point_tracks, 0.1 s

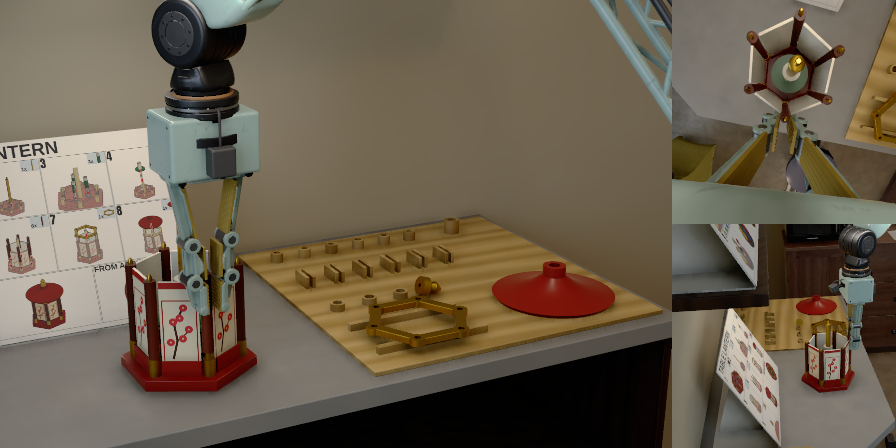R -162 89 1438, 0 95 32, 87 -16 47, 14. Camera 675, 0 -95 -31
0: (205.3, 203.0, 1.400)
1: (196.6, 294.6, 1.430)
2: (220.8, 289.6, 1.446)

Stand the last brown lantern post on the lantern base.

0: (205.5, 207.6, 1.402)
1: (201.8, 297.9, 1.436)
2: (216.1, 294.9, 1.445)
